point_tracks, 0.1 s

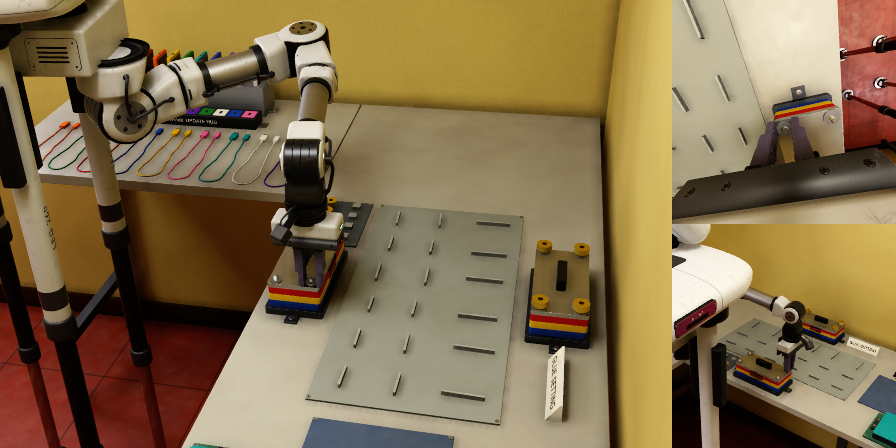R -42 92 1530, 4 86 50, -97 -9 22, 20. Base. Camera 929, -4 -86 -51
0: (306.1, 215.7, 1.469)
1: (321.4, 278.1, 1.525)
2: (298.8, 275.8, 1.534)
base: (0.000, 0.000, 0.000)

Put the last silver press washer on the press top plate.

0: (306.2, 217.5, 1.471)
1: (319.0, 279.5, 1.528)
2: (301.5, 277.7, 1.535)
